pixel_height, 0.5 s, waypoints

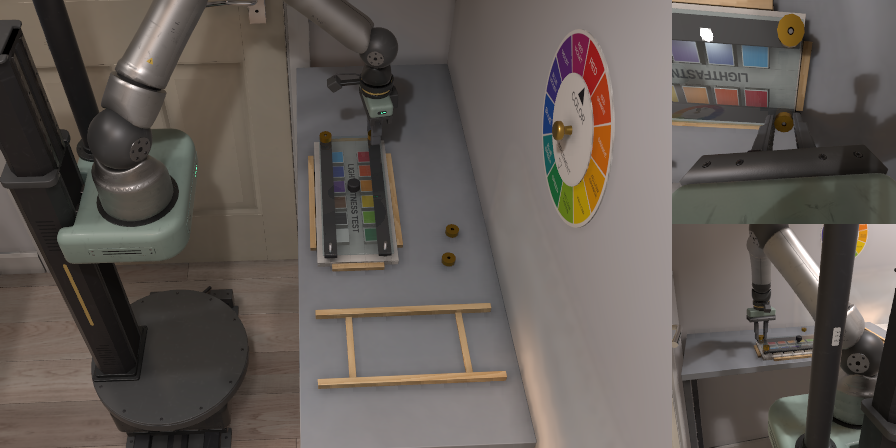R 81 1054 1177, 0 100 1, -19 -1 98, 26. Base. Camera 1103, 0 75 66, 100 0 0

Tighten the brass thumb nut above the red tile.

R373133048499501500515 B500500500
